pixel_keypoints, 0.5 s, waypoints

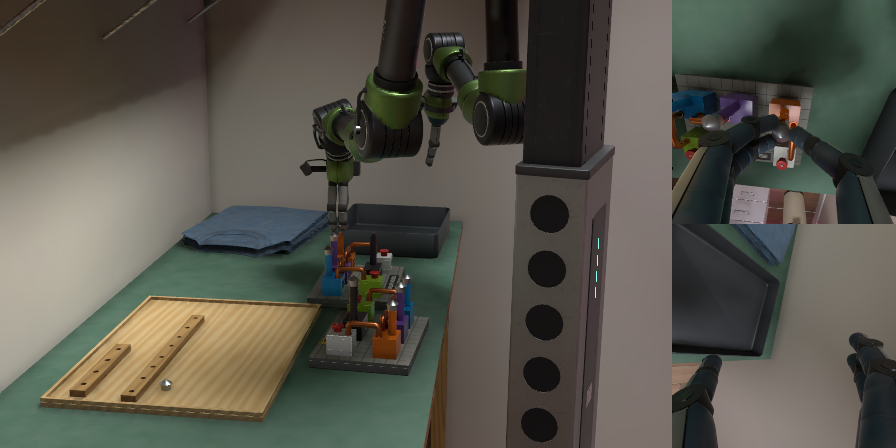R 202 -212 2374, -21 47 86, -19 -88 44, 126, tips 0 -75 146, 12 74 147, -12 74 147. L 9 -4 2167, 0 98 21, 16 -20 97, 11, tips 0 14 145, 12 -13 146, -12 -14 146. Base. Camera 1481, 0 -97 -25

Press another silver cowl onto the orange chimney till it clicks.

R600319500592403500578324500t500500500i500500500m500500500 L503419501504501499502504504t500493497i500506498m500507498
